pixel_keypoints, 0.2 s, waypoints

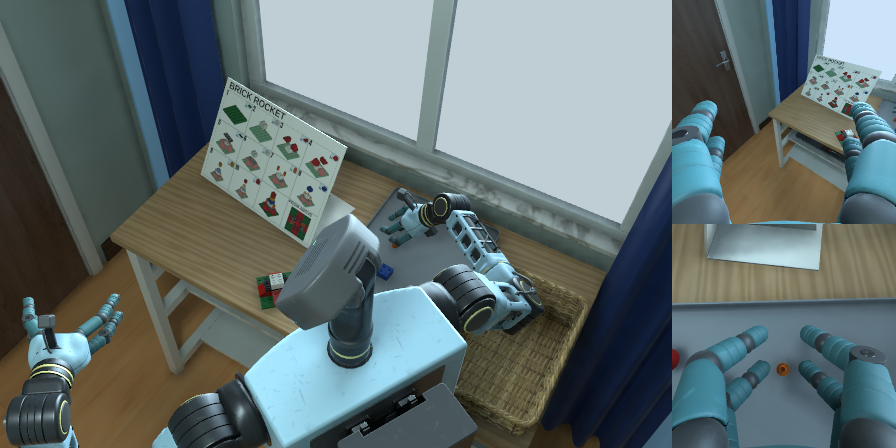R 147 11 1817, -55 22 80, 54 -64 55, 27, tips 19 -21 131, 19 22 131, -19 22 131, -19 -21 131. L -422 140 1130, -10 -56 82, 99 -3 10, 112, tips 19 66 131, 19 -66 131, -19 -66 131, -19 66 131. Base. Camera 1467, 0 -64 -76

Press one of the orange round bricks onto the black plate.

R586489500552513502560498499i500500500 L221710500280627500196632500 B499500500
